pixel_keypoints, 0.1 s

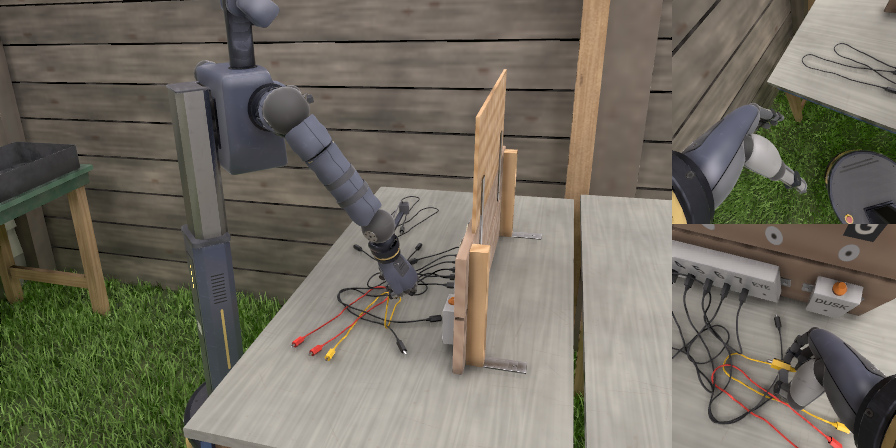R 135 151 1516, -24 49 84, 80 59 -11, 2, tips 18 35 106, 19 58 107, 7 45 62, -10 43 55, -22 42 51. L -75 -258 2305, -5 100 -4, -83 -7 -55, 96, tips 15 12 123, 21 -106 124, 4 -106 125, -13 -107 122, -28 -104 102. Base. Camera 828, -5 -92 -38

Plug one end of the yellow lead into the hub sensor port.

R570561505558586510562593509t503518489i504483490m500500499r500500500l501500500 L480344500 B500500500
